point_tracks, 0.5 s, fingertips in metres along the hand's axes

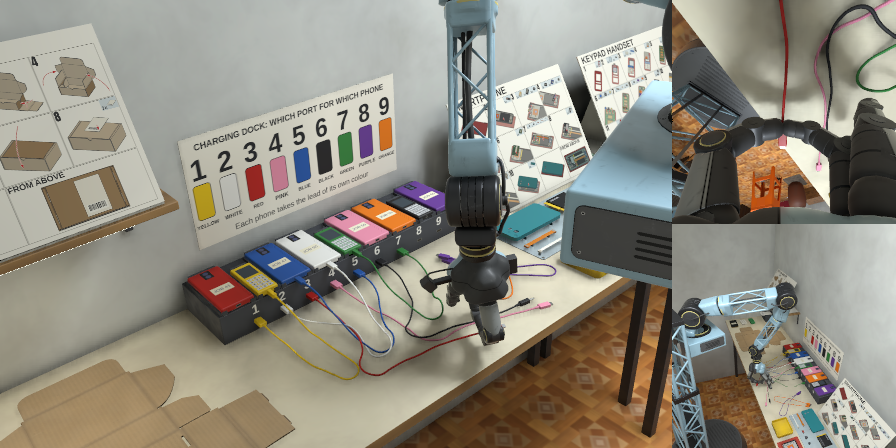R 266 192 1231, 17 83 54, -13 -52 84, 0, tips 0 -12 158, 30 104 173, 0 7 161, -30 98 175. Base. Camera 822, -8 -87 -48
0: (478.7, 277.6, 1.166)
1: (484.4, 333.4, 1.223)
2: (480.9, 326.1, 1.239)
3 thumb: (0.000, -0.012, 0.158)
4 index: (0.030, 0.104, 0.173)
5 middle: (0.000, 0.007, 0.161)
6 ring: (-0.030, 0.098, 0.175)
base: (0.000, 0.000, 0.000)

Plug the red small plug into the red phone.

0: (456.6, 243.0, 1.178)
1: (462.7, 298.9, 1.236)
2: (455.7, 293.3, 1.252)
3 thumb: (0.000, -0.003, 0.153)
4 index: (0.030, 0.108, 0.169)
5 middle: (0.000, -0.007, 0.152)
6 ring: (-0.030, 0.095, 0.176)
